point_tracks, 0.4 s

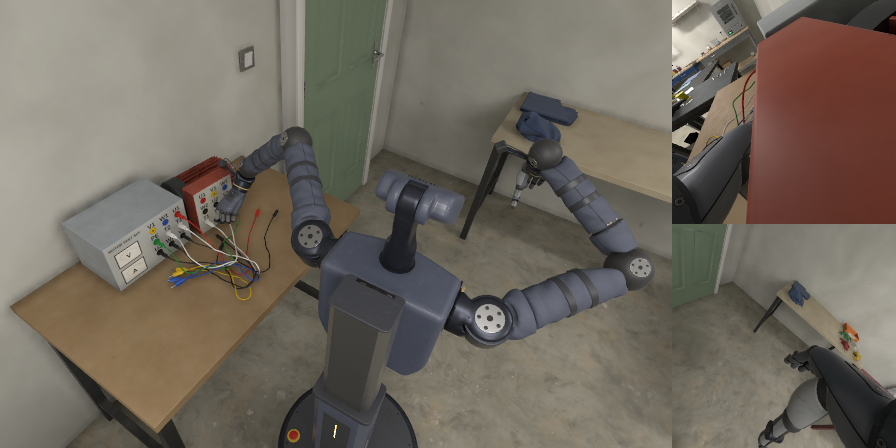R 520 -87 1189, -7 73 68, 49 -57 66, 96, tips 15 -12 123, 21 106 124, 4 106 125, -13 107 122, -28 104 102. L -408 -16 1539, -21 66 72, 46 -58 67, 7, tips 18 -32 106, 18 -63 108, 7 -44 74, -10 -40 66, -22 -39 59. Base. Camera 1107, 7 -73 -68
0: (533.3, 157.2, 1.108)
1: (512.7, 203.3, 1.151)
2: (520.9, 182.2, 1.227)
3: (0.015, -0.012, 0.123)
4: (0.021, 0.106, 0.124)
5: (0.004, 0.106, 0.125)
6: (-0.013, 0.107, 0.122)
7: (-0.028, 0.104, 0.102)
10: (225.4, 195.6, 1.453)
11: (226.9, 216.7, 1.548)
12: (222.3, 220.8, 1.530)
13: (0.018, -0.032, 0.106)
14: (0.018, -0.063, 0.108)
15: (0.007, -0.044, 0.074)
16: (-0.010, -0.040, 0.066)
17: (-0.022, -0.039, 0.059)
base: (0.000, 0.000, 0.000)

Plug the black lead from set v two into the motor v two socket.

0: (533.7, 157.4, 1.107)
1: (513.0, 203.5, 1.151)
2: (521.2, 182.4, 1.227)
10: (235.1, 194.3, 1.436)
11: (237.4, 215.1, 1.533)
12: (231.6, 218.5, 1.518)
13: (0.018, -0.031, 0.107)
14: (0.017, -0.062, 0.108)
15: (0.006, -0.044, 0.074)
16: (-0.010, -0.040, 0.065)
17: (-0.021, -0.039, 0.059)
